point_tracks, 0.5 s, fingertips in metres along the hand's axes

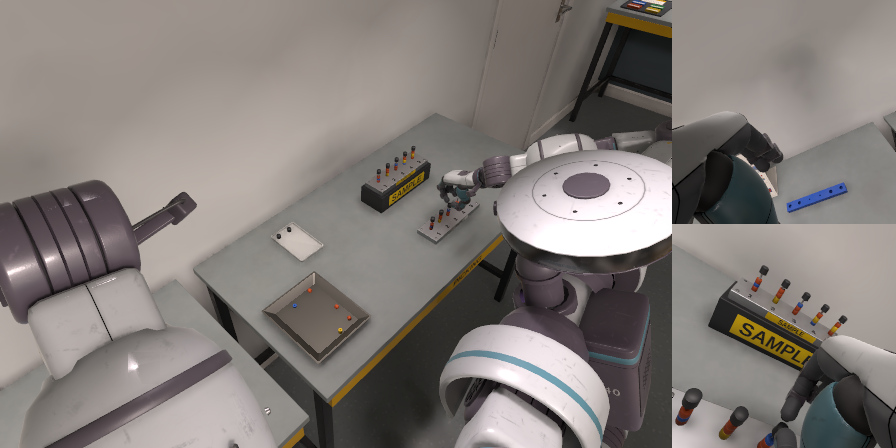R 389 -70 1587, -3 66 75, -56 -63 54, 2, tips 24 41 134, 27 71 136, 9 55 81. L -271 119 539, 2 72 70, 83 38 -41, 119, tips 21 14 152, 30 -130 154, 6 -130 154. Base. Camera 1130, -2 -72 -70
0: (456.9, 176.4, 1.497)
1: (451.3, 204.3, 1.581)
2: (446.9, 200.4, 1.593)
3 thumb: (0.024, 0.041, 0.134)
4 index: (0.027, 0.071, 0.136)
5 middle: (0.009, 0.055, 0.081)
10: (55.2, 256.8, 0.455)
11: (140.0, 355.6, 0.510)
12: (65.1, 298.9, 0.567)
13 thumb: (0.021, 0.014, 0.152)
14 index: (0.030, -0.130, 0.154)
15 middle: (0.006, -0.130, 0.154)
base: (0.000, 0.000, 0.000)

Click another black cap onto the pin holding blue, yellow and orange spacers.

0: (456.9, 176.5, 1.497)
1: (451.8, 204.8, 1.580)
2: (446.5, 200.1, 1.594)
3 thumb: (0.024, 0.039, 0.133)
4 index: (0.026, 0.077, 0.136)
5 middle: (0.009, 0.054, 0.091)
10: (55.4, 256.8, 0.455)
11: (140.1, 355.6, 0.510)
12: (65.3, 298.9, 0.568)
